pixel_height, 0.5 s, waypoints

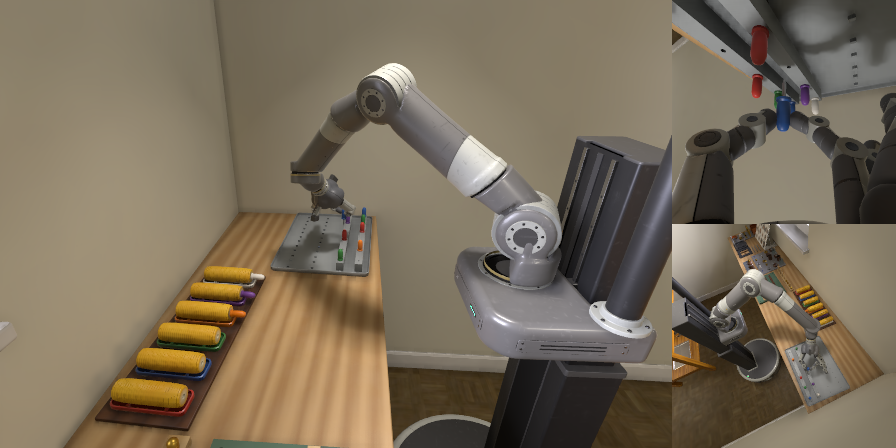R 27 531 1219, 42 70 58, -80 -2 60, 11, tips 0 -19 175, 30 109 169, 0 15 178, -30 110 169. Base. Camera 660, 0 43 90, 100 -1 0

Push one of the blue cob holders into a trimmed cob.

R329219150492513523489t500508497i500489507m500487495r500490506 B500500500
